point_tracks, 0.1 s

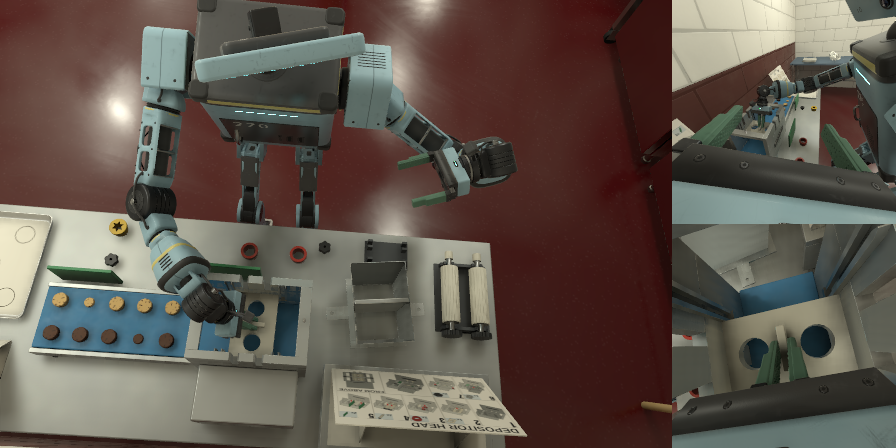R -223 266 1336, 43 40 81, -6 91 -41, 12. L 168 -93 1135, -97 25 1, -18 -75 63, 110. Base. Camera 1506, 7 -40 -91
0: (224.1, 311.2, 1.239)
1: (252.1, 316.7, 1.343)
2: (250.6, 328.4, 1.330)
10: (460.3, 168.9, 1.133)
11: (401.2, 162.6, 1.176)
12: (417.1, 203.0, 1.094)
base: (0.000, 0.000, 0.000)

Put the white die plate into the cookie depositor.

0: (224.2, 311.4, 1.244)
1: (251.9, 319.0, 1.346)
2: (250.9, 326.4, 1.338)
10: (460.3, 168.9, 1.133)
11: (401.3, 162.6, 1.176)
12: (417.1, 202.9, 1.094)
